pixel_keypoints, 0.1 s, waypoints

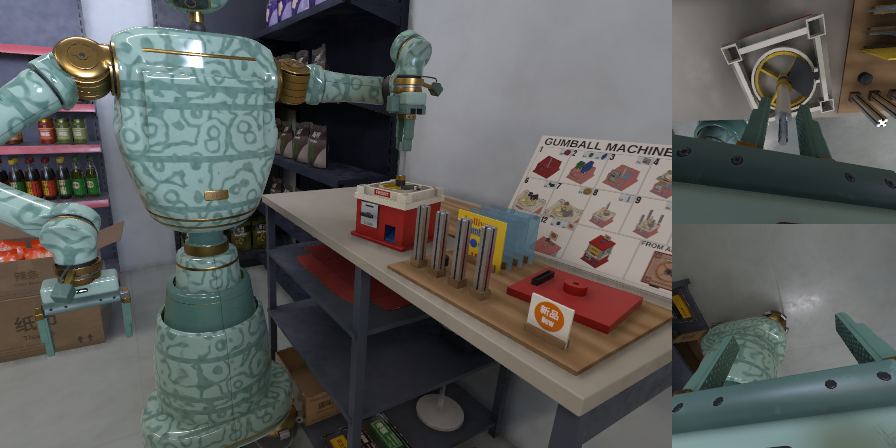R -448 209 709, -3 96 29, -86 13 -50, 110. L 164 -191 941, -3 96 29, 24 29 -93, 30. Base. Camera 1143, 3 -96 -29

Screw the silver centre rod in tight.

R241549484294628486209655484 L570291494570371494562368494 B501500500
